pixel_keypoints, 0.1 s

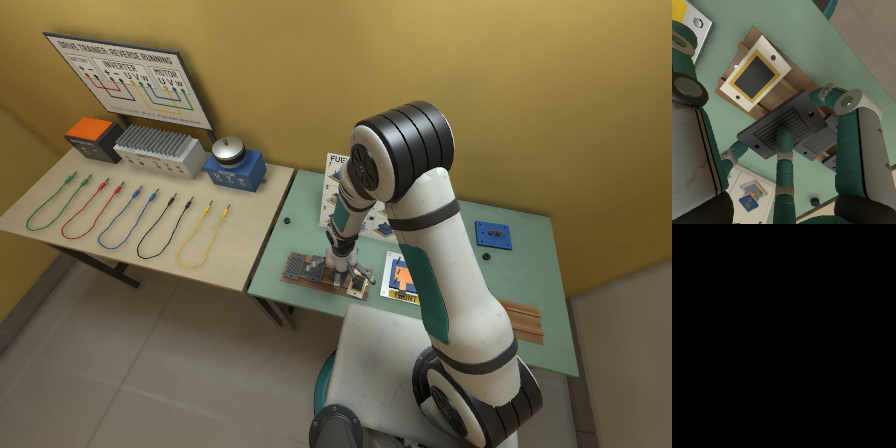R 16 150 935, 0 52 86, -88 -41 24, 147, tips 0 -119 127, 55 -16 148, 69 95 129, 6 -7 134, -56 -16 147. Base. Camera 963, 0 -51 -86

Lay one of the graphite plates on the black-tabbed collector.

R516537477534581473497540486t500500501i488502499m500500500r500500501l513502499
